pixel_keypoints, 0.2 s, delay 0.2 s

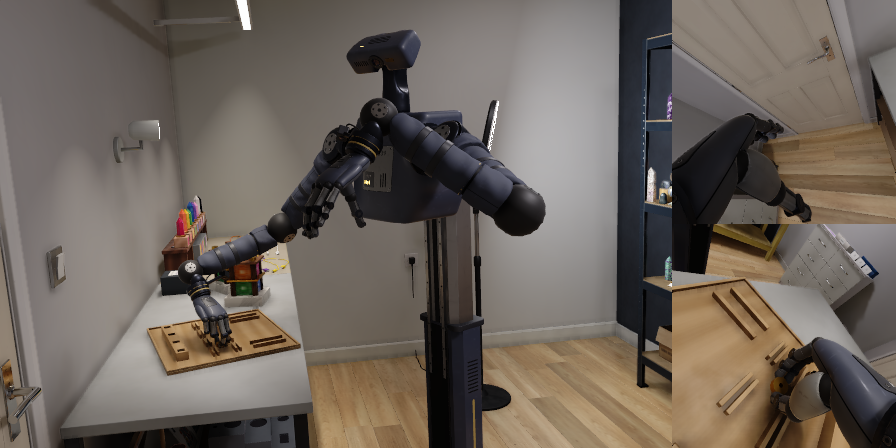R -335 338 1815, 8 99 14, 65 6 -76, 18, tips 15 31 124, 23 64 125, 6 64 125, -10 40 61, -21 40 55. L -2 4 1178, 6 99 16, 84 -14 52, 96, tips 15 12 123, 21 -106 124, 4 -106 125, -13 -107 122, -28 -104 102. Base. Camera 625, -6 -99 -16

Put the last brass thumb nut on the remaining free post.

R380608499382667496385670502t500509497i499495499m500494498r500500497l500501497 L494406500
